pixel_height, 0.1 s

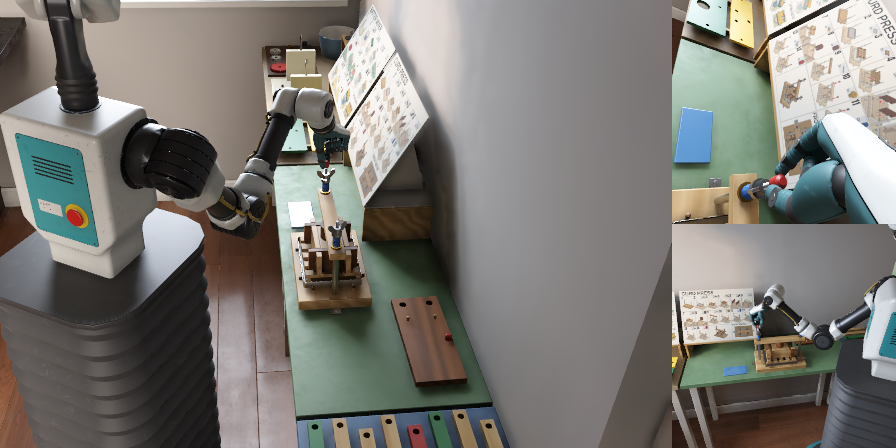R 3 934 1623, 0 100 -3, 40 3 92, 3, tips 17 34 124, 16 59 125, 7 45 66, -10 42 58, -21 41 53. Base. Camera 1195, 2 57 82, 100 -3 0

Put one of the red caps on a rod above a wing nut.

R325162256500500500497t500506499i501495498m500500500r500500500l500500500 B500500500
